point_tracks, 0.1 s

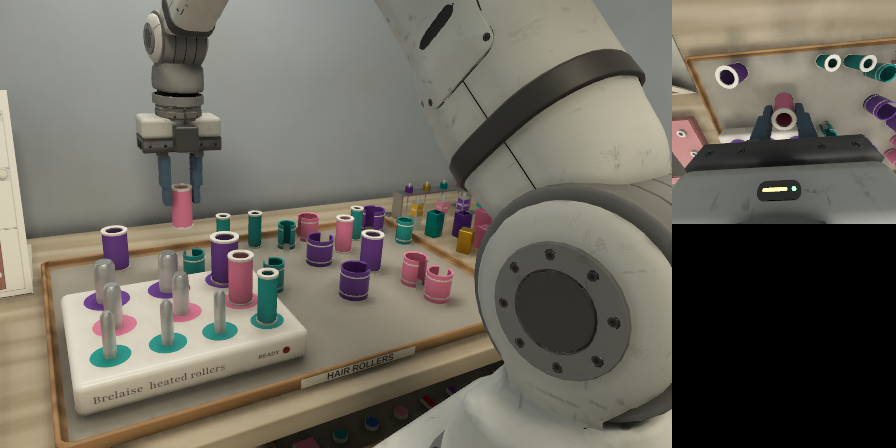R -235 -43 771, -8 93 36, 86 -12 49, 31. Camera 376, 7 -93 -35
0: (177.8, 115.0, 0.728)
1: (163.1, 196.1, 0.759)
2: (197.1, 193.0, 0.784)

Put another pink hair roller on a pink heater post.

0: (176.9, 108.9, 0.679)
1: (163.6, 195.8, 0.711)
2: (195.6, 193.0, 0.733)
